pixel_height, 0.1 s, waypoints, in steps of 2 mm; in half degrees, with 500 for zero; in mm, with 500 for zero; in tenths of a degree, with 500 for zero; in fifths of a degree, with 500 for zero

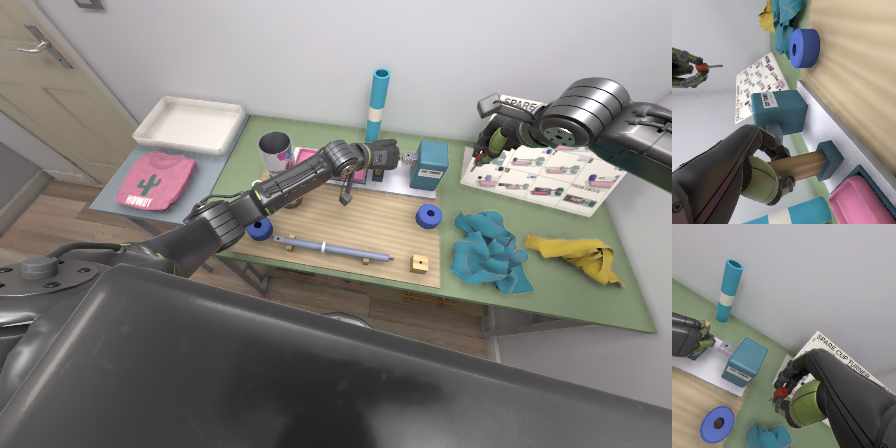R 317 405 381, -5 100 2, 26 -1 96, 8, tips 15 36 123, 24 58 124, 5 59 124, -10 43 56, -22 41 51. L 135 539 512, 13 61 78, -99 3 14, 12, tips 13 -32 124, 23 -59 125, 6 -60 125, -10 -43 56, -22 -42 51. Base. Head 14 62. Camera 1399, 0 88 47, 100 0 0

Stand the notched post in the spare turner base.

R481157497500500500492t500516494i498492497m500491496r500500500l500500500 L380158425499501501488t506477491i499511497m499512494r500500500l500500500 B500500500 E498495
